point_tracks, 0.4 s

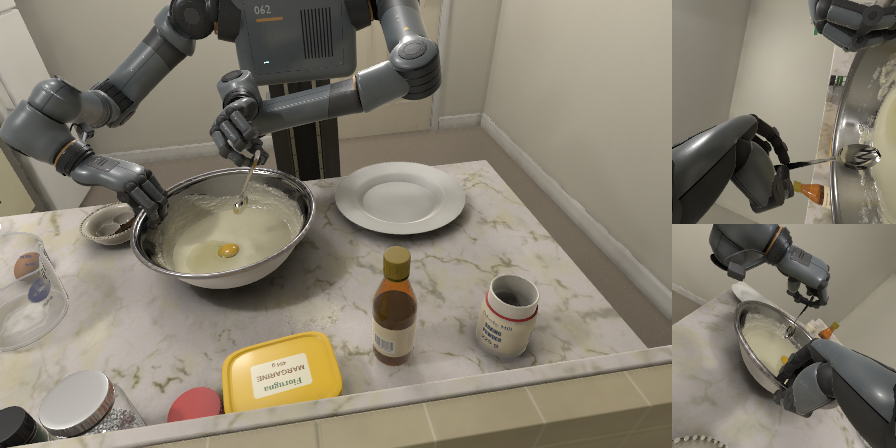R -336 -18 762, 27 78 56, 94 -10 -31, 6, tips 17 40 123, 25 61 124, 6 63 124, -14 66 120. L -133 -100 685, 58 77 -26, 42 -1 91, 0, tips 17 -34 108, 24 -51 109, 6 -45 66, -13 -41 59. Camera 519, -6 -79 -61
0: (113.9, 155.8, 0.695)
1: (145.1, 214.0, 0.767)
2: (156.6, 212.5, 0.758)
3: (0.017, 0.040, 0.123)
4: (0.025, 0.061, 0.124)
5: (0.006, 0.063, 0.124)
6: (-0.014, 0.066, 0.120)
10: (216.5, 111.1, 0.716)
11: (257.4, 163.0, 0.694)
12: (250.2, 161.5, 0.676)
13: (0.017, -0.034, 0.108)
14: (0.024, -0.051, 0.109)
15: (0.006, -0.045, 0.066)
16: (-0.013, -0.041, 0.059)

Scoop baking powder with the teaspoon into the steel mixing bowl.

0: (114.4, 155.5, 0.695)
1: (146.8, 213.6, 0.765)
2: (155.6, 212.5, 0.759)
3: (0.018, 0.046, 0.121)
4: (0.025, 0.056, 0.122)
6: (-0.014, 0.065, 0.120)
10: (215.7, 113.4, 0.728)
11: (256.1, 161.8, 0.698)
12: (248.6, 159.8, 0.680)
13: (0.019, -0.039, 0.105)
14: (0.024, -0.048, 0.107)
15: (0.006, -0.045, 0.065)
